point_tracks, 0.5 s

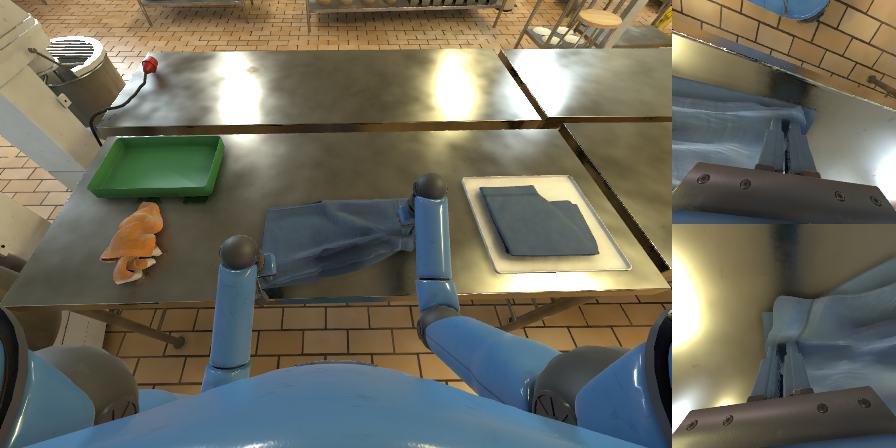R 226 21 848, -1 48 88, -98 15 -9, 10. L -200 146 768, 0 39 92, -99 16 -7, 9. Base. Head 0 57. Camera 743, 0 -54 -84
0: (417.5, 209.6, 0.743)
1: (411.6, 229.0, 0.850)
2: (402.4, 230.5, 0.847)
10: (252.9, 264.1, 0.657)
11: (259.4, 275.4, 0.767)
12: (269.8, 273.7, 0.769)
base: (0.000, 0.000, 0.000)
head: (0.001, 0.999)

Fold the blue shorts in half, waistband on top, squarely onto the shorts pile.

0: (420.6, 205.9, 0.709)
1: (419.2, 223.1, 0.820)
2: (399.3, 226.3, 0.816)
10: (249.5, 261.4, 0.625)
11: (251.3, 270.2, 0.739)
12: (274.1, 266.2, 0.742)
head: (0.000, 0.999)
